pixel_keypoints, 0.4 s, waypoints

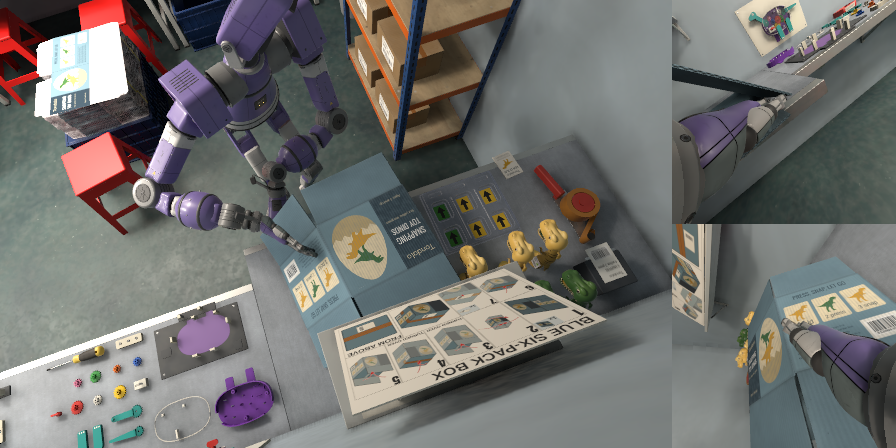R -87 -6 1129, 91 -41 4, 39 90 20, 30, tips 56 104 75, 27 143 97, 4 154 102, -17 144 98. L -220 9 1428, 1 52 86, -8 -85 52, 30, tips 56 -104 75, 27 -144 97, 7 -153 102, -15 -144 98. Base. Camera 2097, -8 -34 -94

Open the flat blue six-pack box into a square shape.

R418561466454526471459545466t500500501m500499500r499501499 L440476504443493503444505510t503500498i499501501m497520517r496507507 B500500500
